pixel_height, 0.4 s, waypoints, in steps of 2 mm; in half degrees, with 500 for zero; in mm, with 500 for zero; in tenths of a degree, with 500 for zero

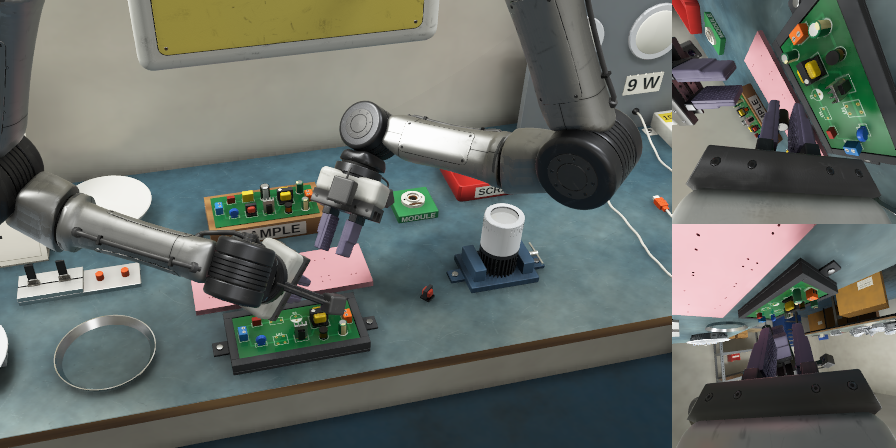R -4 785 903, -32 71 -63, 89 0 -45, 23. L -63 803 839, 31 72 62, -50 68 -54, 15. Base. Camera 1703, 0 64 77, 100 0 0

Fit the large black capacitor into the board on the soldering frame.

R334244459 L288290444462436459486 B500500500
